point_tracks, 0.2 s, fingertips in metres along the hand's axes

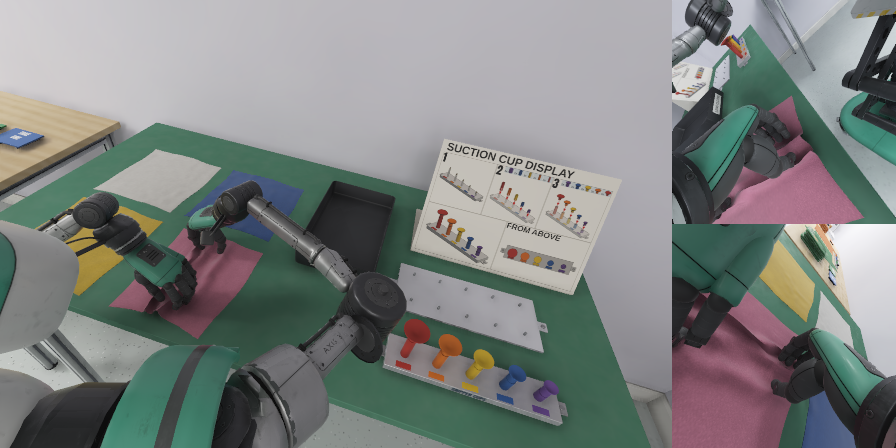R -306 56 792, -9 67 74, -94 -30 16, 31, tips 15 23 124, 21 70 125, 4 69 125, -12 70 122, -28 72 109. L -349 158 673, -10 74 66, -94 -28 17, 25, tips 15 -28 123, 21 -67 125, 4 -69 125, -12 -69 122, -28 -72 109. Base. Camera 619, 11 -74 -67
0: (199.1, 211.8, 0.703)
1: (219.2, 248.9, 0.788)
2: (200.8, 242.5, 0.796)
3 thumb: (0.015, 0.023, 0.124)
4 index: (0.021, 0.070, 0.125)
5 middle: (0.004, 0.069, 0.125)
6 ring: (-0.012, 0.070, 0.122)
7 little: (-0.028, 0.072, 0.109)
10: (151.7, 260.6, 0.593)
11: (158.3, 295.3, 0.677)
12: (176.6, 302.3, 0.669)
13 thumb: (0.015, -0.028, 0.123)
14 index: (0.021, -0.067, 0.125)
15 middle: (0.004, -0.069, 0.125)
16 ring: (-0.012, -0.069, 0.122)
17 little: (-0.028, -0.072, 0.109)
base: (0.000, 0.000, 0.000)

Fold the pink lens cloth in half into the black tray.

0: (199.4, 213.2, 0.707)
1: (221.2, 250.5, 0.790)
2: (202.0, 244.1, 0.800)
3 thumb: (0.015, 0.021, 0.125)
6 ring: (-0.012, 0.069, 0.122)
10: (152.4, 261.7, 0.596)
11: (157.2, 295.5, 0.680)
12: (178.8, 303.7, 0.671)
13 thumb: (0.015, -0.023, 0.124)
14 index: (0.021, -0.073, 0.126)
16 ring: (-0.012, -0.070, 0.122)
